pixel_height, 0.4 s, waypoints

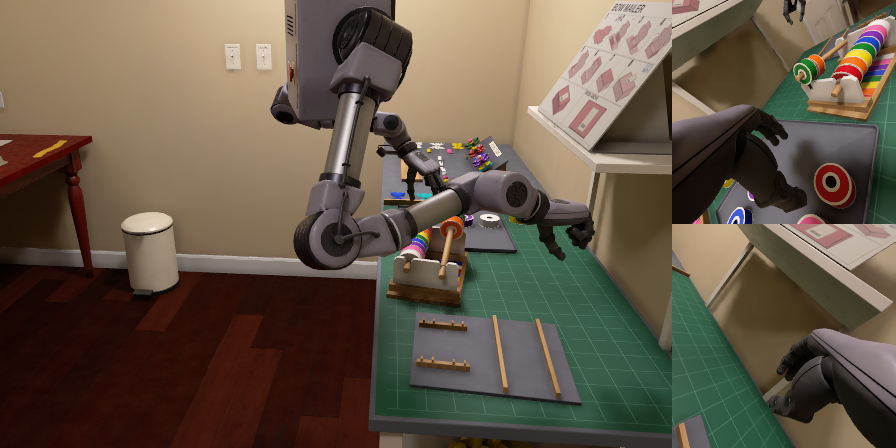R 449 453 997, 42 91 7, 82 -41 40, 30, tips 15 24 124, 22 69 125, 5 69 126, -11 40 66, -27 38 59. L 262 560 1586, 12 99 -9, -71 15 69, 73, tips 15 -3 124, 25 -91 125, 5 -91 126, -11 -40 65, -27 -38 59. Base. Camera 670, 0 38 93, 100 0 0

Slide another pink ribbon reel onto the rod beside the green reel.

R568246217500500500500t500500501i500500500r500500499l500500500 L413196091537508482499t500500500i500500500m500500500r500500500l500500500 B500500500
